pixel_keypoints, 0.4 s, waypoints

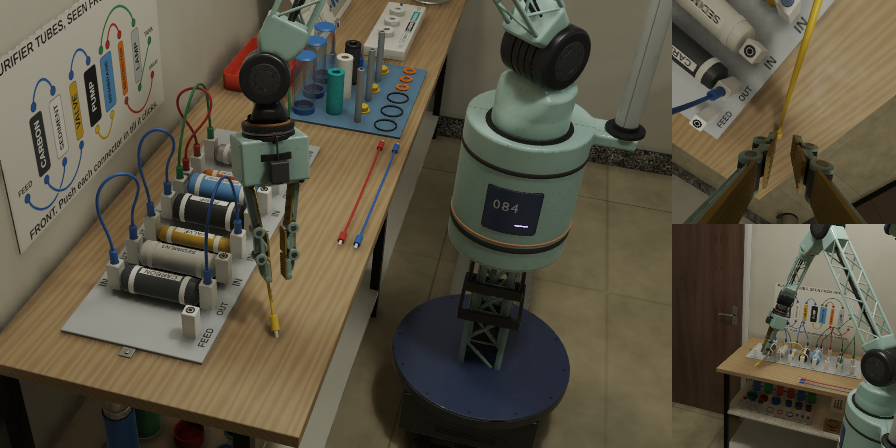R -107 75 1508, 3 94 33, 94 -14 32, 24. Base. Camera 1075, 5 -81 -59

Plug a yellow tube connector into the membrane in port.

R433480495425579497448574494 B500500500
